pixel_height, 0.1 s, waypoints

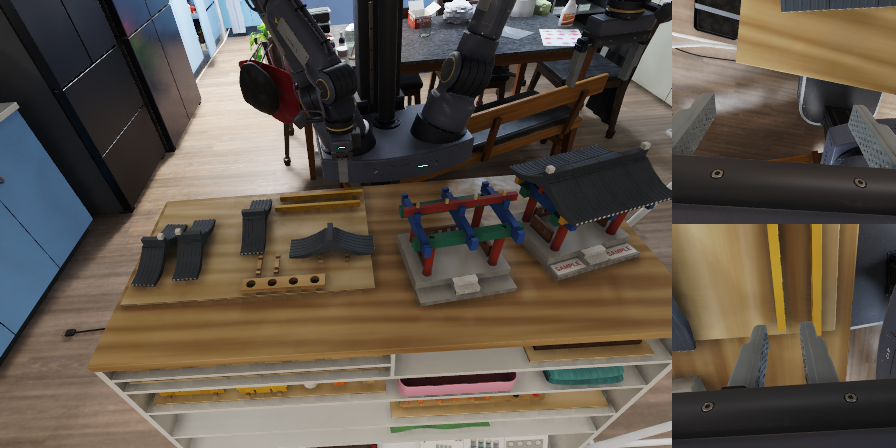R -24 539 764, 0 100 0, -3 0 100, 26. L 537 363 809, 0 100 0, -99 0 -14, 110. Base. Camera 650, -5 68 73, 100 8 0

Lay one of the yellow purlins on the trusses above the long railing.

R327172089500500500500 L597076287500500500500 B500500500
